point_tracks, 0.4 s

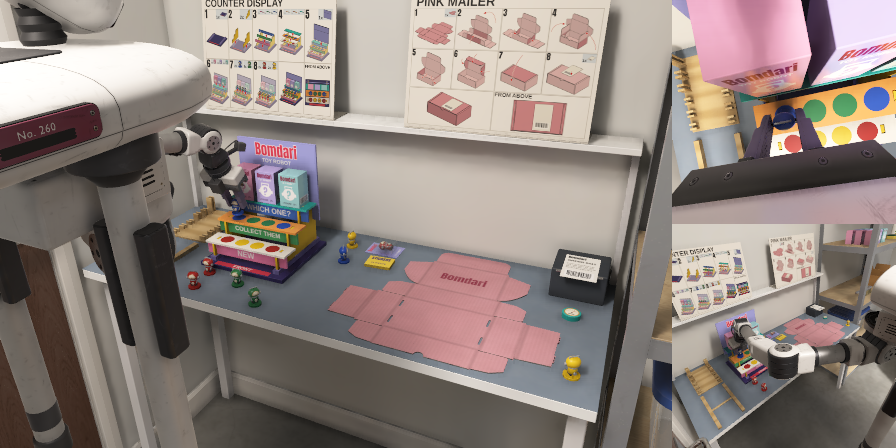R -270 -59 1562, 22 66 71, 89 15 -42, 32. Base. Camera 737, -4 -91 -41
0: (219.3, 169.1, 1.476)
1: (227.6, 200.1, 1.573)
2: (243.4, 202.7, 1.551)
base: (0.000, 0.000, 0.000)

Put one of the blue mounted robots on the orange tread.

0: (219.5, 170.4, 1.478)
1: (228.3, 201.2, 1.575)
2: (243.4, 203.7, 1.554)
